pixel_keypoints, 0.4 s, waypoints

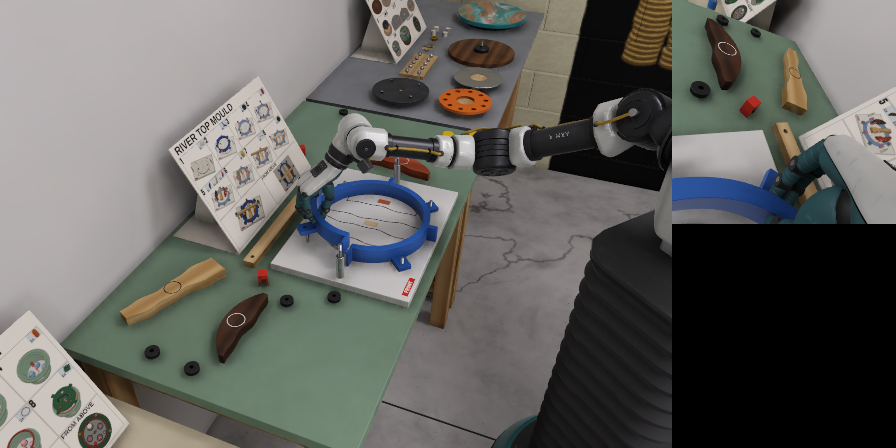R -46 -20 1453, 1 80 61, -93 22 -28, 10, tips 16 34 124, 23 58 126, 7 59 125, -10 43 55, -22 42 50. Base. Camera 970, -1 -79 -61

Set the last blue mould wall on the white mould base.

R482426505487487503479490505t504522492i498486495m499493498r500499500l500500500
